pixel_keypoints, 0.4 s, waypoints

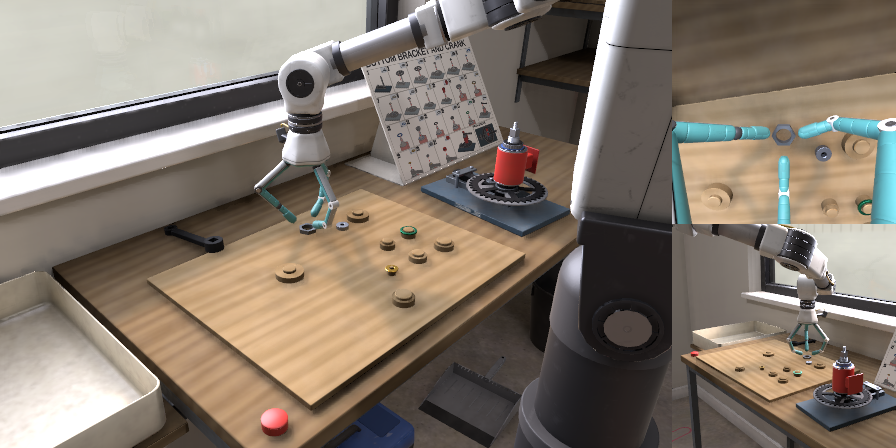R -53 14 1106, 0 89 46, 99 -5 10, 41, tips 0 -27 167, 23 14 168, -24 14 168. Base. Camera 532, 0 -89 -46

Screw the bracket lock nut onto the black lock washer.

R470436509457523509486520508t500500500i500500500m500500500 B500500500
